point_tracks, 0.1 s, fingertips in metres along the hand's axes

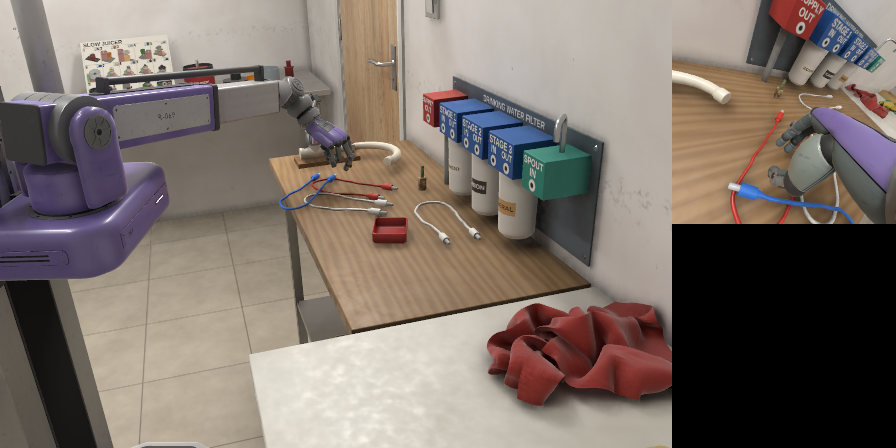R 12 -161 1687, 17 83 53, 83 17 -54, 29, tips 15 25 122, 24 69 123, 6 70 123, -9 31 78, -18 32 70. Base. Camera 1415, -6 -91 -41
0: (331.6, 121.5, 1.624)
1: (331.9, 161.6, 1.700)
2: (347.2, 163.7, 1.674)
3 thumb: (0.015, 0.025, 0.122)
4 index: (0.024, 0.069, 0.123)
5 middle: (0.006, 0.070, 0.123)
6 ring: (-0.009, 0.031, 0.078)
7 little: (-0.018, 0.032, 0.070)
base: (0.000, 0.000, 0.000)

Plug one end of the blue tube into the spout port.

0: (324.9, 118.4, 1.658)
1: (322.5, 159.5, 1.727)
2: (337.5, 161.7, 1.701)
7 little: (-0.018, 0.033, 0.071)
